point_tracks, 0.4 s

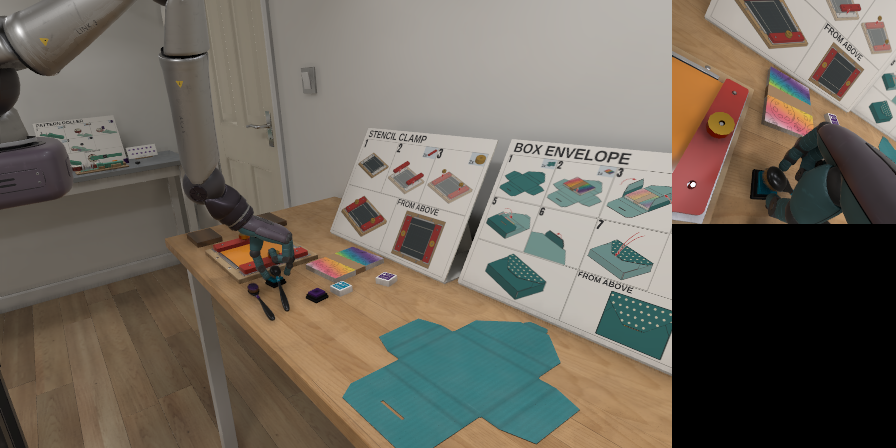R -125 99 955, 9 95 30, 95 -17 28, 16, tips 15 25 124, 15 69 126, 6 43 74, -10 41 64, -22 39 59. Base. Camera 419, -8 -94 -32
0: (267.9, 215.6, 0.920)
1: (266.8, 272.1, 0.950)
2: (283.7, 268.7, 0.960)
3: (0.015, 0.025, 0.124)
4: (0.015, 0.069, 0.126)
5: (0.006, 0.043, 0.074)
6: (-0.010, 0.041, 0.064)
7: (-0.022, 0.039, 0.059)
base: (0.000, 0.000, 0.000)

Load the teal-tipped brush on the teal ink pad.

0: (272.1, 223.4, 0.884)
1: (266.7, 271.9, 0.949)
2: (283.7, 268.5, 0.959)
5: (0.006, 0.043, 0.073)
6: (-0.010, 0.040, 0.065)
7: (-0.021, 0.039, 0.060)
